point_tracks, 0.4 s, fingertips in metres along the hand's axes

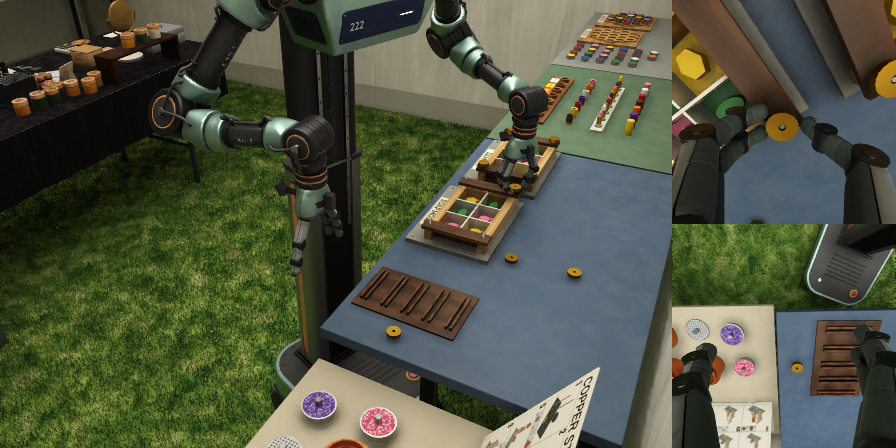R -40 47 1190, 4 83 55, 48 -50 72, 126, tips 0 -75 146, 12 74 147, -12 74 147. L 476 -101 1599, 3 83 55, 93 -23 29, 31, tips 0 25 145, 12 -23 146, -12 -23 146. Base. Camera 881, -4 -84 -55
0: (311.4, 194.4, 1.124)
1: (295.3, 267.2, 1.137)
2: (332.9, 228.1, 1.243)
3 thumb: (0.000, -0.075, 0.146)
4 index: (0.012, 0.074, 0.147)
5 middle: (-0.012, 0.074, 0.147)
10: (521.0, 143.8, 1.534)
11: (522.8, 182.9, 1.607)
12: (506.8, 186.9, 1.592)
13 thumb: (0.000, 0.025, 0.145)
14 index: (0.012, -0.023, 0.146)
15 middle: (-0.012, -0.023, 0.146)
base: (0.000, 0.000, 0.000)

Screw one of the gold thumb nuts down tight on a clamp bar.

10: (520.6, 143.7, 1.534)
11: (514.6, 180.2, 1.620)
12: (514.2, 189.6, 1.579)
